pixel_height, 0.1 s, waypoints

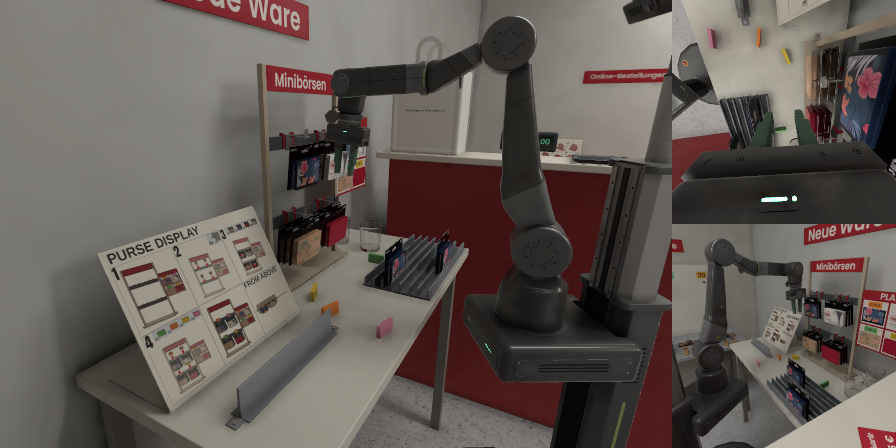R 23 164 1070, -9 99 5, -87 -11 48, 30. Base. Camera 524, 0 29 96, 100 -1 0

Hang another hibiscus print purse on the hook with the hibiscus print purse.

R364196281498500495500 B500500500
